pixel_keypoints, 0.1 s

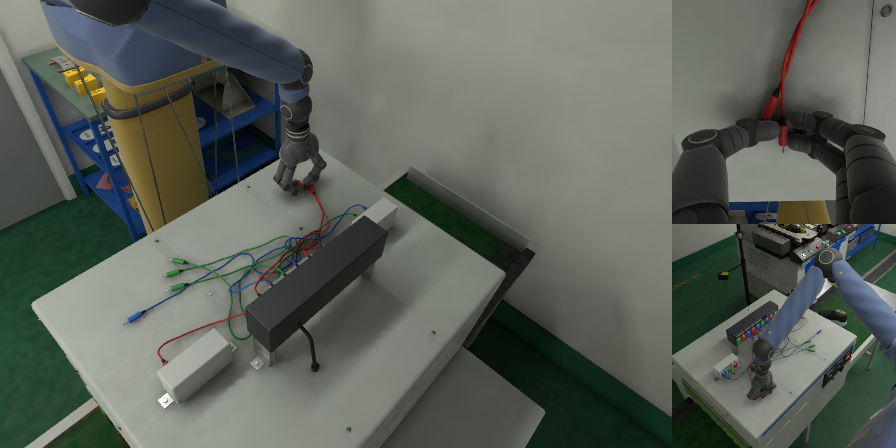R -95 -107 1271, 0 67 74, -80 45 -41, 9, tips 0 -17 159, 15 15 160, -15 15 160. Base. Camera 887, 9 -66 -74

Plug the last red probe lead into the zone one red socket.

R463393500471438501460447499t500500500i500500500 B500500500
